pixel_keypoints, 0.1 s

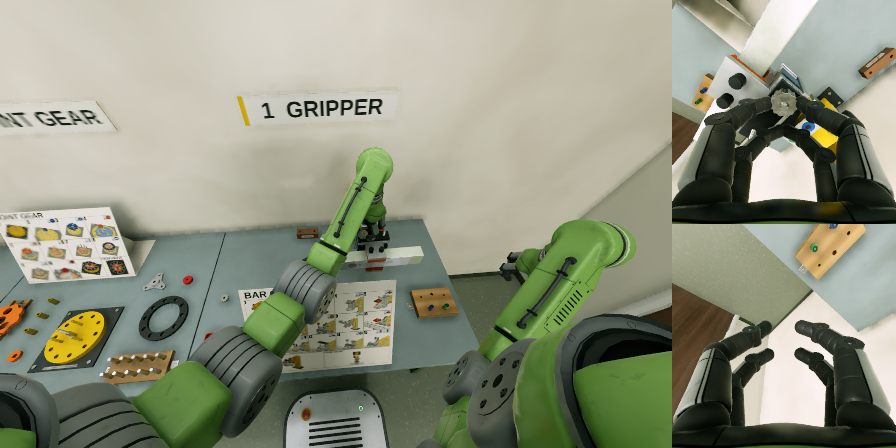R 489 142 599, 24 43 87, -71 -53 46, 24, tips 19 -20 147, 18 20 147, -18 20 147, -18 -20 146. L 98 18 715, 5 59 80, -69 -56 46, 22, tips 20 19 146, 18 -19 146, -18 -5 145, -18 4 145. Base. Camera 1611, 0 -65 -76

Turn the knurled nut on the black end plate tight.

R708560500693588497672569503t500500500i500501500m500499500r500501500 L533469498527503493533511502t499466481i500547469m500540467r500460466 B500500500
